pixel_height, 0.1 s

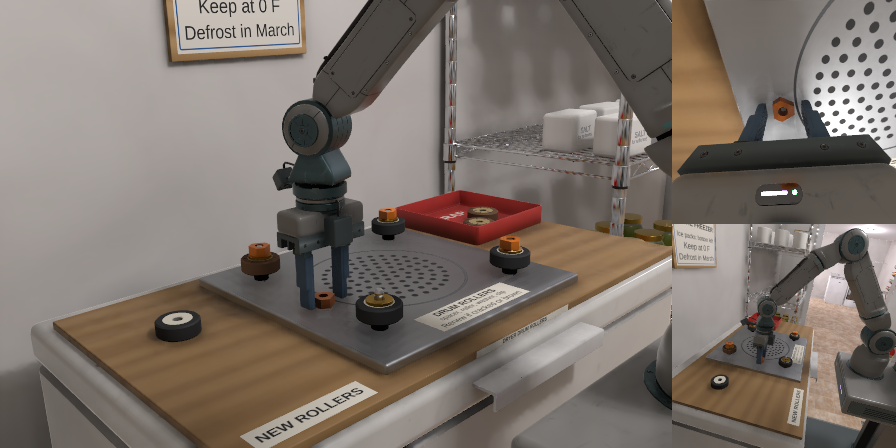R -28 339 855, 0 100 0, 75 0 66, 45. Camera 381, -1 27 96, 100 4 0

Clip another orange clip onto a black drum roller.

R323293042500500500460
